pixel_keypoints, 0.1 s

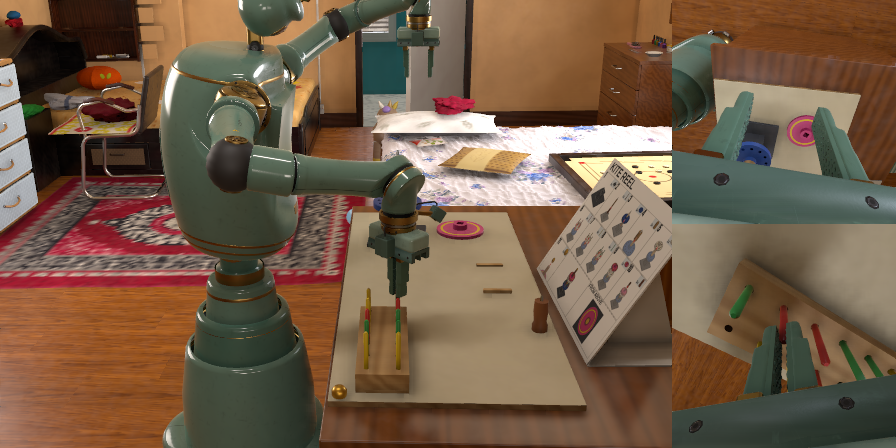R 115 120 1420, 2 94 35, 66 25 -71, 7. L 226 -414 2099, 3 94 35, 98 3 -18, 52. Base. Camera 730, -3 -94 -35

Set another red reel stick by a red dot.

R561492496556580494565585497 L581206500
